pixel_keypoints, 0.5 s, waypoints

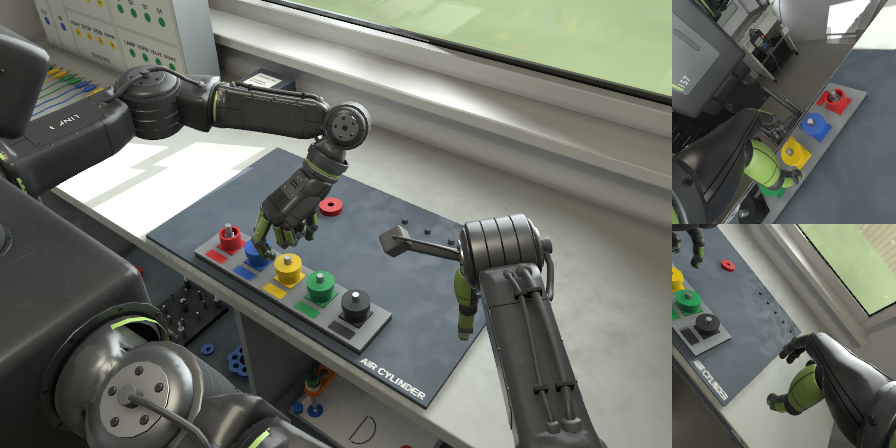R 170 109 715, 2 77 64, 30 -62 73, 58, tips 15 10 124, 24 83 125, 6 83 125, -10 40 66, -21 40 59. L -77 29 915, 2 76 65, 87 -34 36, 59, tips 16 -10 124, 23 -84 125, 6 -84 125, -10 -41 63, -21 -39 56. Base. Camera 709, -2 -76 -65

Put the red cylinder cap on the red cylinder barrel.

R644520500626661498635591502t500500500i500500500m500501500r500500500l500500500 L462409545469473558463520522t500500500i500500500m500500500r500501503l500500503 B500500500
